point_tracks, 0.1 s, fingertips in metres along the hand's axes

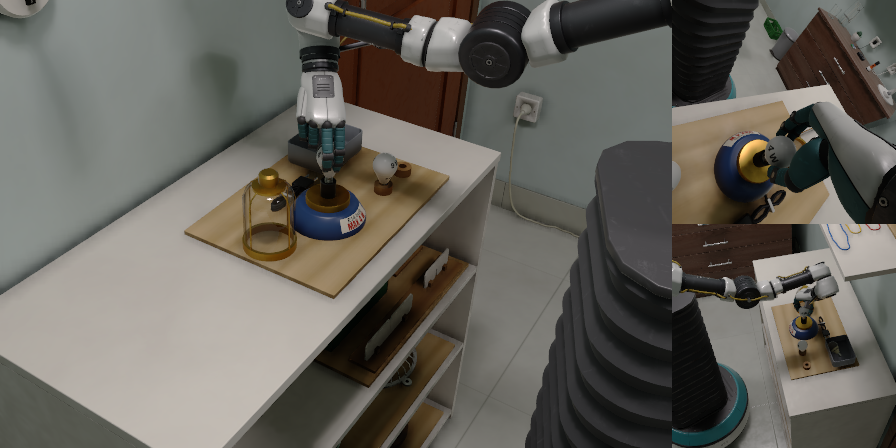R -10 -112 1306, -4 81 58, 9 58 -81, 38, tips 15 18 124, 24 72 126, 6 71 126, -10 42 56, -22 41 51. Base. Camera 803, 3 -81 -58
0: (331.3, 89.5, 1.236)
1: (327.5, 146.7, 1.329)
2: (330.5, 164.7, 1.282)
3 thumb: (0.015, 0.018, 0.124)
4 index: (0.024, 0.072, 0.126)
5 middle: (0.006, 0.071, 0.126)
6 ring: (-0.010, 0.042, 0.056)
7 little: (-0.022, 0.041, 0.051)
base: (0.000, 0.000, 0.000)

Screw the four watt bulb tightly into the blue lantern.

0: (330.9, 91.2, 1.237)
1: (327.5, 150.3, 1.325)
2: (329.7, 163.7, 1.290)
3 thumb: (0.015, 0.033, 0.122)
4 index: (0.023, 0.065, 0.125)
5 middle: (0.006, 0.064, 0.123)
7 little: (-0.021, 0.041, 0.051)
